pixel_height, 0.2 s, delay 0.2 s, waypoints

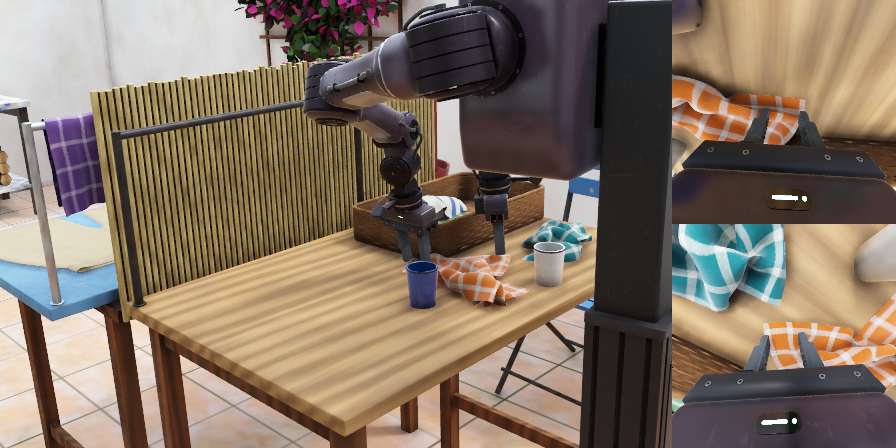R 325 550 1566, 9 100 -2, -20 0 -98, 41. L 140 548 1511, 14 98 13, -67 0 74, 42. Camera 583, -2 29 96, 100 5 0

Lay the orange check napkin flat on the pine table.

R500252017500500501499 L416264019500499500500
